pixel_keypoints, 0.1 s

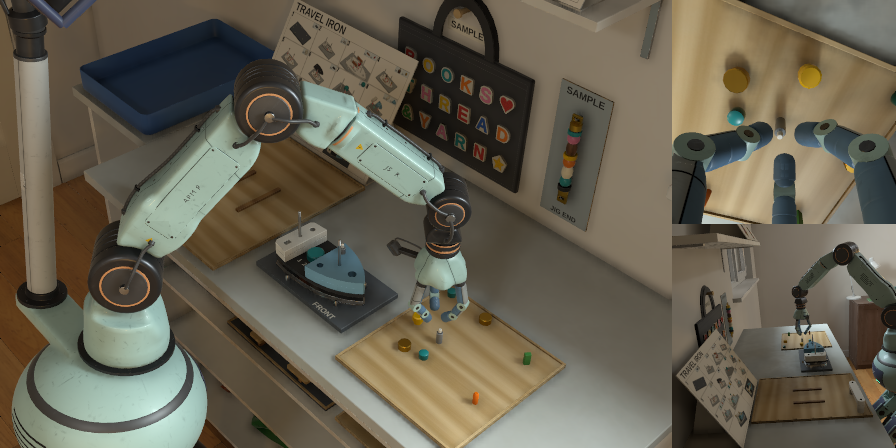R 181 158 1709, -1 78 63, 85 -32 41, 21, tips 0 -19 146, 16 9 146, -16 9 146. Base. Camera 1261, 0 -78 -62

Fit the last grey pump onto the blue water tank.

R608565499593646499614633500t500500500i500500500m500500500
